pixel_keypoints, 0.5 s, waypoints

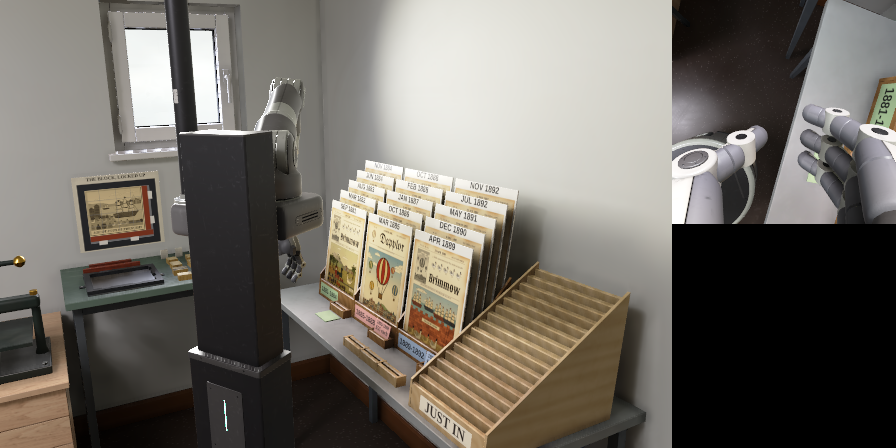R -192 187 2116, -7 88 47, 77 -26 58, 37, tips 0 -31 176, 30 28 178, 0 29 178, -30 29 178. Base. Camera 820, -3 -97 -23

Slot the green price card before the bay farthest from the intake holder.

R446538491445588484447579488t500499500i500500500m500499499r500500500 B501500500
